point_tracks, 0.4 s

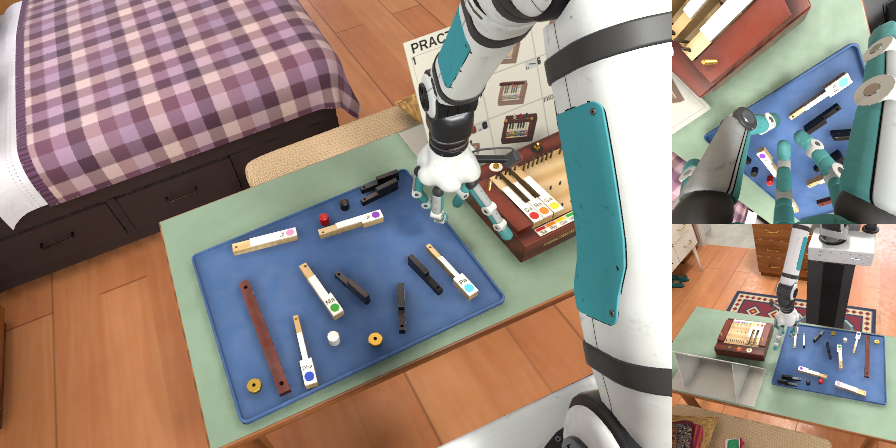R 198 -32 908, 15 61 77, -88 44 -18, 25, tips 0 -21 147, 113 -37 129, 12 17 147, -12 16 147, -112 -36 129. Base. Camera 826, -13 -63 -77
0: (447.3, 156.9, 0.815)
1: (456.8, 199.6, 0.912)
2: (435.4, 210.7, 0.904)
3: (0.000, -0.021, 0.147)
4: (0.113, -0.037, 0.129)
5: (0.012, 0.017, 0.147)
6: (-0.012, 0.016, 0.147)
7: (-0.112, -0.036, 0.129)
base: (0.000, 0.000, 0.000)

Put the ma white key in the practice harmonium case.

0: (383.5, 187.0, 0.809)
1: (398.9, 227.0, 0.906)
2: (377.1, 238.7, 0.897)
5: (0.012, 0.016, 0.147)
